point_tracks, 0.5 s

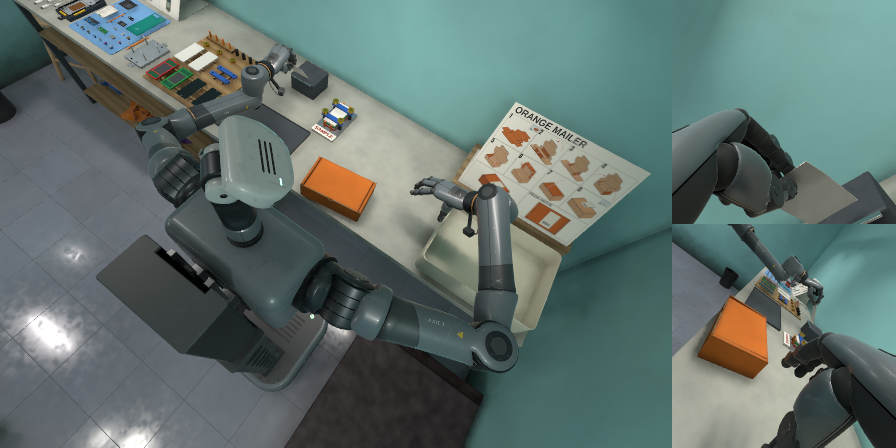R 287 -62 964, -26 24 94, -65 -76 2, 96, tips 16 -13 122, 29 106 124, 6 107 125, -18 107 121. L -167 -598 1158, 26 -24 94, -39 86 33, 0, tips 17 -41 122, 24 -53 124, 6 -55 123, -14 -43 56. Base. Camera 1775, 10 -44 -89
0: (450.7, 190.0, 0.852)
1: (439.4, 217.4, 0.963)
2: (415.1, 189.0, 0.965)
3: (0.016, -0.013, 0.122)
4: (0.029, 0.106, 0.124)
5: (0.006, 0.107, 0.125)
6: (-0.018, 0.107, 0.121)
10: (276.4, 54.3, 1.046)
11: (289.5, 65.6, 1.161)
12: (291.3, 60.1, 1.155)
13: (0.017, -0.041, 0.122)
14: (0.024, -0.053, 0.124)
15: (0.006, -0.055, 0.123)
16: (-0.014, -0.043, 0.056)
base: (0.000, 0.000, 0.000)

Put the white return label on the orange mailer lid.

0: (450.8, 189.9, 0.852)
1: (439.4, 217.3, 0.964)
2: (415.1, 188.9, 0.966)
10: (281.2, 59.7, 1.009)
11: (294.7, 74.9, 1.125)
12: (297.5, 69.7, 1.120)
13: (0.017, -0.046, 0.120)
14: (0.024, -0.048, 0.122)
15: (0.006, -0.052, 0.122)
